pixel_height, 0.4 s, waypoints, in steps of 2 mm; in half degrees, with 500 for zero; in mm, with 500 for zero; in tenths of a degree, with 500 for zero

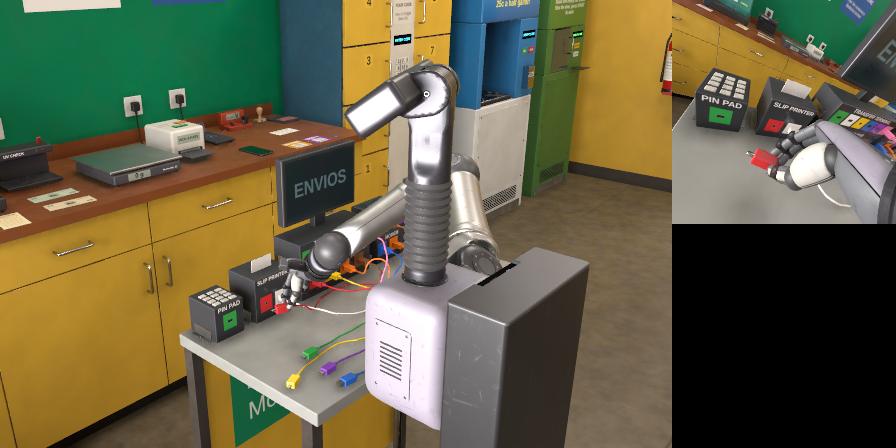R -110 678 1283, -36 93 -6, -24 -2 97, 7, tips 11 28 104, 20 48 106, 5 47 105, -9 36 47. Base. Camera 1617, 0 36 93, 100 1 0

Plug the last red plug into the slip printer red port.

R296302469500539500493t503519493i498489496m499493496r500500500 B500500500
